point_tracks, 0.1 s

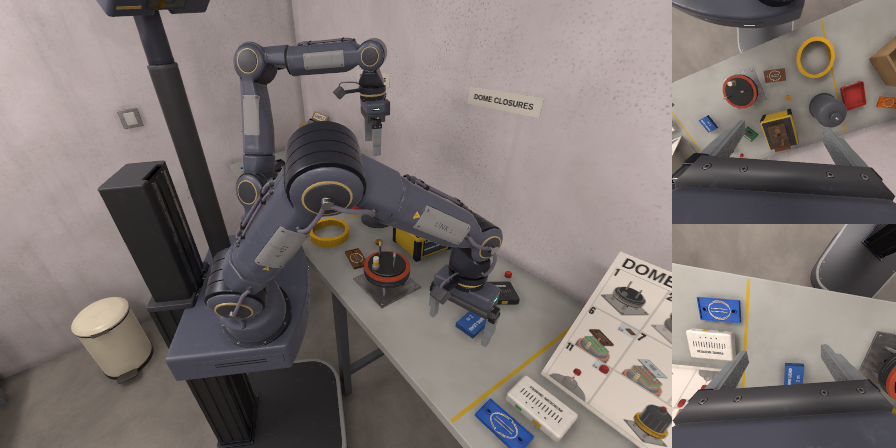R 257 209 683, 8 84 53, -70 -33 63, 104. L 102 -226 919, 6 84 54, -9 -53 84, 110. Base. Camera 1548, -7 -84 -54
0: (465.4, 279.8, 0.619)
1: (487.5, 339.4, 0.644)
2: (431.6, 308.4, 0.722)
10: (371.3, 97.8, 0.854)
11: (367.4, 135.3, 0.974)
12: (376.0, 150.5, 0.864)
base: (0.000, 0.000, 0.000)

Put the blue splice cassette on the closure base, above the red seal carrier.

0: (486.4, 310.1, 0.583)
1: (507.3, 374.0, 0.605)
2: (448.6, 334.3, 0.688)
10: (371.3, 97.8, 0.854)
11: (367.5, 135.3, 0.973)
12: (376.1, 150.6, 0.864)
